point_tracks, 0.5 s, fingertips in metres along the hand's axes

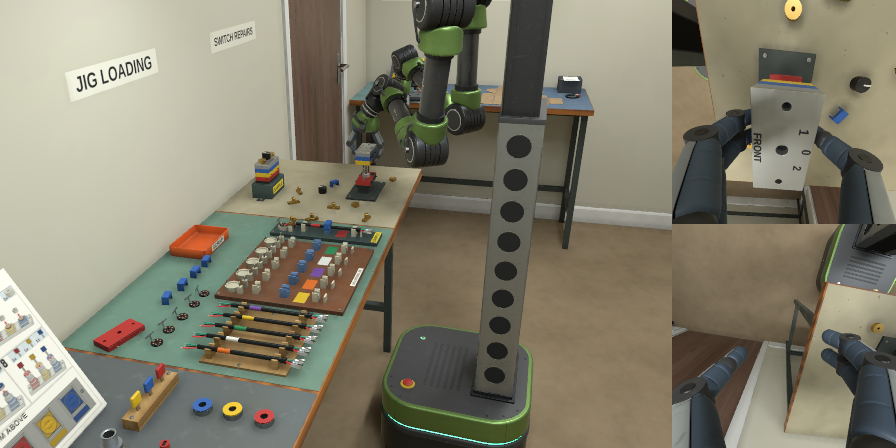R 248 -405 2250, 3 91 42, -2 42 -91, 82, tips 0 -50 145, 12 49 147, -12 49 147. L 98 -222 1979, 2 91 42, -96 -9 26, 42, tips 0 29 145, 12 -30 147, -12 -30 147. Base. Camera 743, -2 -91 -41
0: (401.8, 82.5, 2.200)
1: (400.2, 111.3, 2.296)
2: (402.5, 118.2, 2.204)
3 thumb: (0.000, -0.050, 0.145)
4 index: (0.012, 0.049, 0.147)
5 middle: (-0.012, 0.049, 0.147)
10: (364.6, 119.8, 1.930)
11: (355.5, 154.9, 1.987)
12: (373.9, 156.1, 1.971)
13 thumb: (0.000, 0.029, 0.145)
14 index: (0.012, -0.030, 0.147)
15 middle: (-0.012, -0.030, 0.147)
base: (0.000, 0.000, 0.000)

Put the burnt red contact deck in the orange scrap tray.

0: (376.3, 89.3, 2.105)
1: (368.7, 119.8, 2.195)
2: (383.7, 126.0, 2.113)
10: (353.1, 110.5, 1.865)
11: (346.2, 147.4, 1.919)
12: (360.9, 147.9, 1.911)
13 thumb: (0.000, 0.008, 0.138)
14 index: (0.012, -0.012, 0.142)
15 middle: (-0.012, -0.012, 0.142)
